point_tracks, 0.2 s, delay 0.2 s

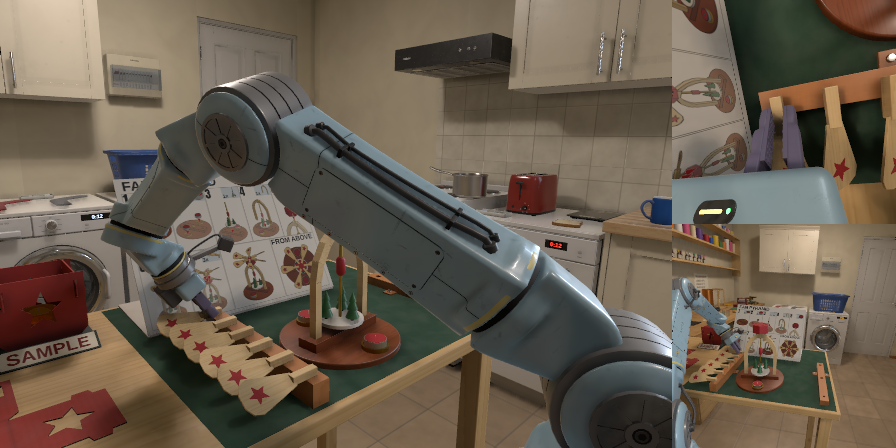R -221 150 771, 42 74 53, 66 16 -73, 11. Camera 1208, 1 -98 -19
0: (166.0, 261.6, 0.707)
1: (204.8, 306.4, 0.782)
2: (212.7, 311.7, 0.760)

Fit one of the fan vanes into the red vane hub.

0: (165.5, 246.6, 0.703)
1: (204.8, 293.7, 0.777)
2: (211.7, 298.1, 0.756)
